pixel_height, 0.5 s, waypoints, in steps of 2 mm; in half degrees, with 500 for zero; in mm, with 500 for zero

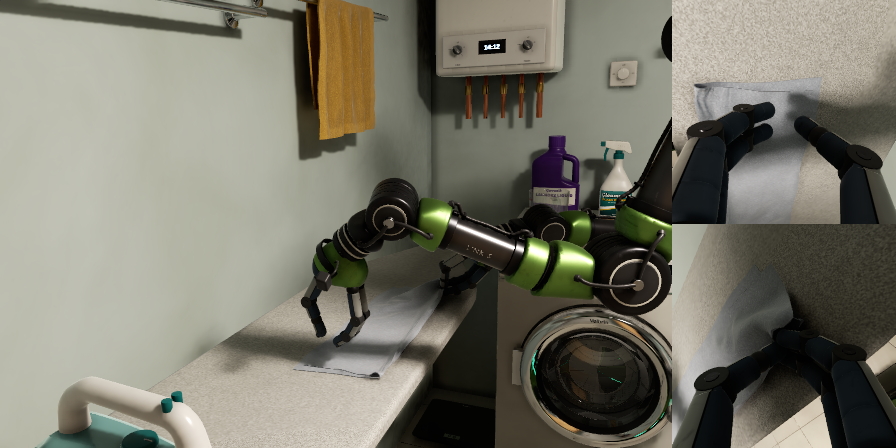R 219 409 1201, -62 74 28, 77 50 40, 0, tips 0 -6 141, 12 2 142, -12 1 147. L -22 377 900, -16 98 7, -89 -18 42, 19, tips 0 19 146, 12 -17 147, -12 -18 147. Camera 1318, -1 22 98, 100 4 0

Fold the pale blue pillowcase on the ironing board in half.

R446285454t500522487i500488494m500474484 L314341458491500480499t500500500i500500500m500500500
